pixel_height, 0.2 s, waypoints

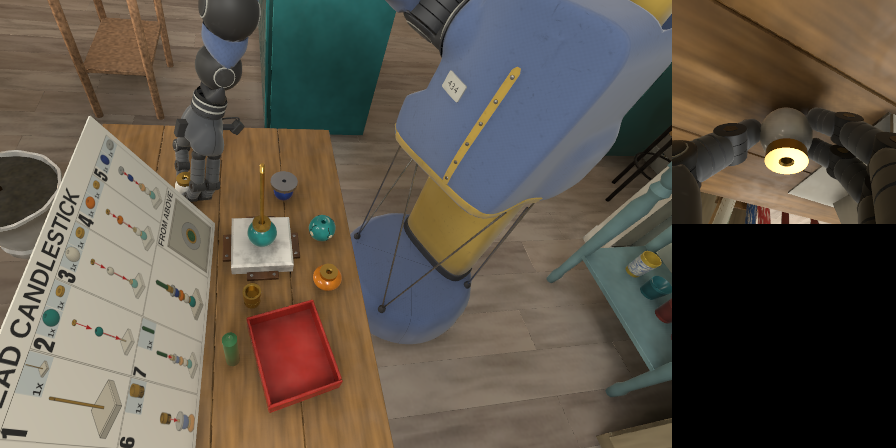R -215 630 555, -28 94 -19, 55 0 -83, 38, tips 0 -30 176, 15 29 178, -15 31 178. Camera 663, 12 79 60, 99 -16 0

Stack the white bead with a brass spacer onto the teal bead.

R189173069500500500486t500511497i500491498m500490498
